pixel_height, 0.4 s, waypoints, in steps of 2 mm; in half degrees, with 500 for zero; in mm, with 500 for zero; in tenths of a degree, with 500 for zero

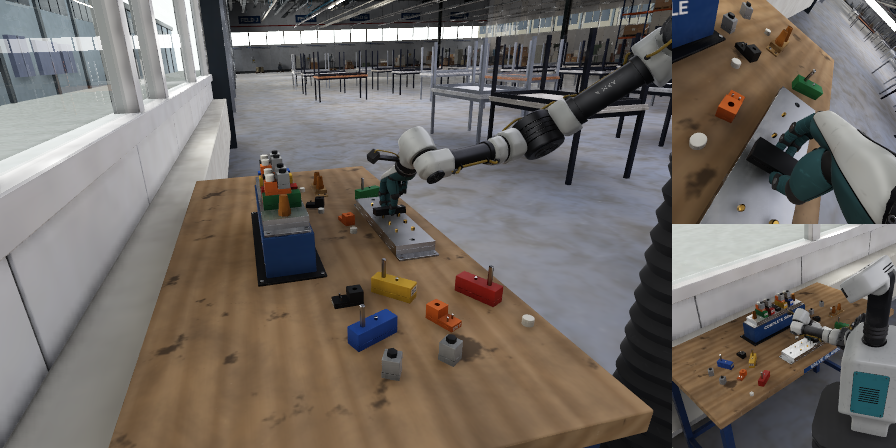R 133 393 1081, -6 100 1, -24 -3 97, 24, tips 15 28 124, 23 67 126, 5 67 125, -10 43 56, -22 42 51. Base. Camera 1327, -1 37 93, 100 4 0

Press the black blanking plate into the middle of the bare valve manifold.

R389215455499500499485t504535486i498481493m500483493r500500500l501499501 B500500500
